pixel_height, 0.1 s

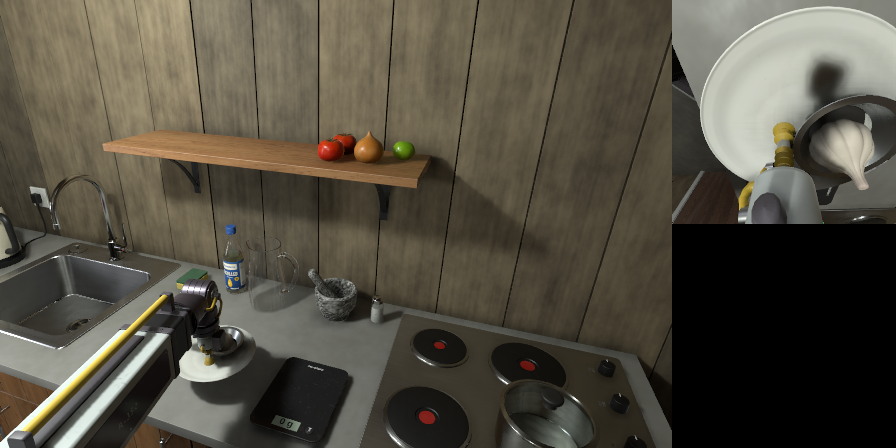R -292 703 775, 0 100 2, 9 -2 100, 0. Camera 761, 1 40 92, 100 -2 0

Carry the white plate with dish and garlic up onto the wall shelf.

R200342102500500500500
